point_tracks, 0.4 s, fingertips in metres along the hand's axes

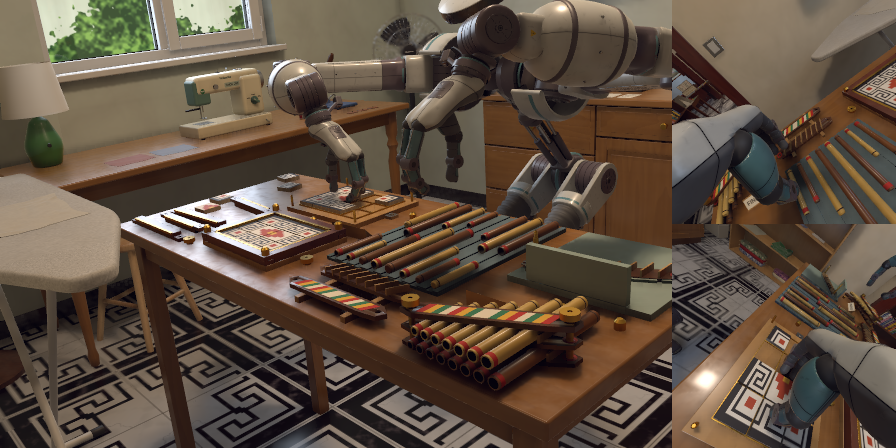R 20 -85 1621, 0 91 42, 65 32 -69, 55, tips 21 20 153, 30 96 155, 6 96 154. L 168 -81 1124, 10 95 31, 82 -25 51, 58, tips 22 -19 153, 30 -97 155, 6 -97 155. Base. Camera 1265, -10 -95 -31
0: (343.8, 141.6, 1.571)
1: (333.4, 184.2, 1.647)
2: (353.6, 193.0, 1.595)
3 thumb: (0.021, 0.020, 0.153)
4 index: (0.030, 0.096, 0.155)
5 middle: (0.006, 0.096, 0.154)
10: (429.5, 105.1, 1.087)
11: (450.2, 170.8, 1.144)
12: (416.0, 180.7, 1.104)
13 thumb: (0.022, -0.019, 0.153)
14 index: (0.030, -0.097, 0.155)
15 middle: (0.006, -0.097, 0.155)
base: (0.000, 0.000, 0.000)

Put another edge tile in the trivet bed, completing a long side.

0: (344.9, 141.7, 1.569)
1: (334.4, 184.4, 1.645)
2: (354.6, 193.1, 1.593)
4 index: (0.030, 0.095, 0.155)
5 middle: (0.006, 0.095, 0.154)
10: (429.7, 105.2, 1.087)
11: (450.2, 171.0, 1.144)
12: (416.2, 180.8, 1.104)
13 thumb: (0.021, -0.019, 0.153)
